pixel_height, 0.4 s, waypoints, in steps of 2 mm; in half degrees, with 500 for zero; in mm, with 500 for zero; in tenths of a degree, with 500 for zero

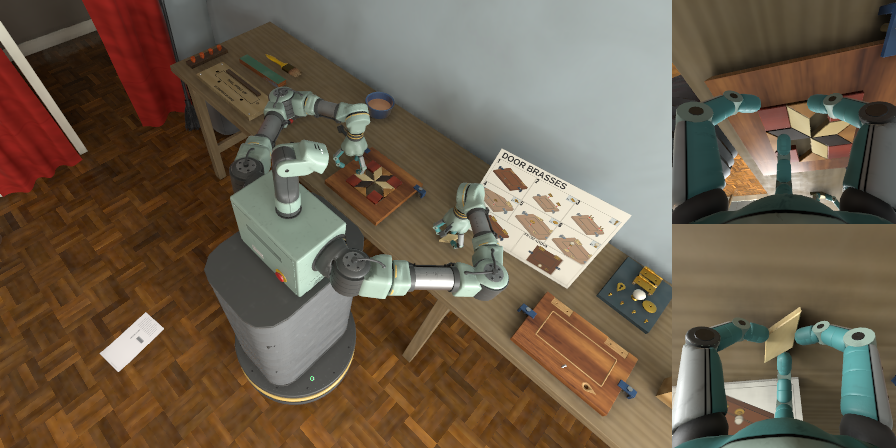R 454 1166 747, 0 100 0, -25 0 97, 32, tips 0 -27 134, 18 12 134, -19 12 134. L 110 1108 1023, 1 100 -1, 45 0 89, 58, tips 0 37 139, 32 -19 139, -32 -19 139. Base. Camera 1995, 4 83 56, 100 -4 0

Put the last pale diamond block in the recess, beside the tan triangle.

R445227433500488500482t500506495i492494493m509494493 L336157443500507500501t500500500i500500500m500500500 B500500500
